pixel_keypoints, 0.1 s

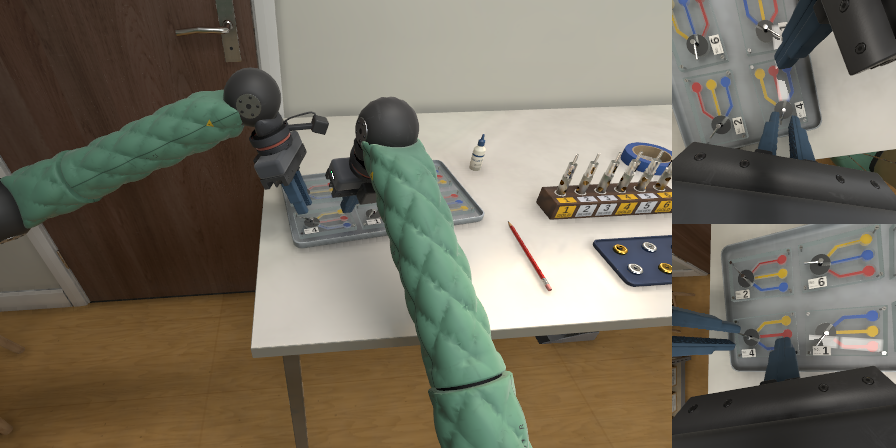R 22 -35 733, -24 47 85, 93 -14 34, 0. L -61 -38 734, 33 77 55, -21 63 -75, 15. Camera 497, 0 -77 -64

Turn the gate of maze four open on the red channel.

R530414501504473500516471502 L440386503
